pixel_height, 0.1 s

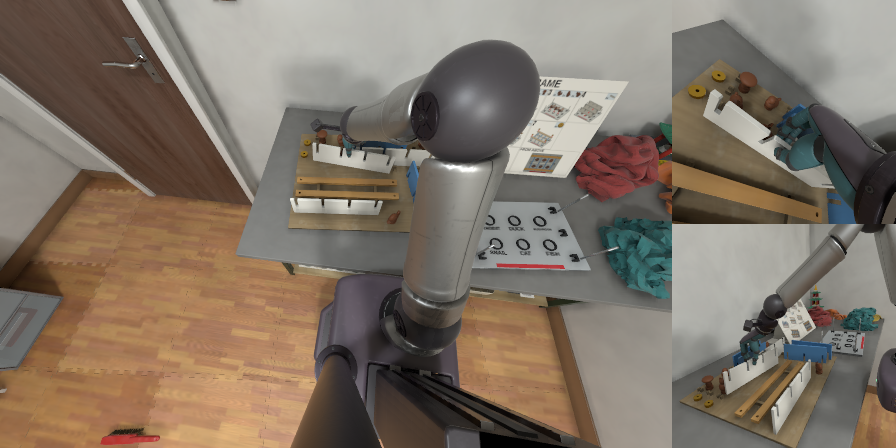R 47 575 561, 0 100 1, 12 -1 99, 3, tips 15 37 124, 24 55 125, 6 55 125, -10 41 56, -22 41 51. Base. Camera 671, 0 90 44, 100 0 0

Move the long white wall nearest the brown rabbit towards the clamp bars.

R349155108500491500497t501513496i499495498m499492496r499502499l500500500 B500500500
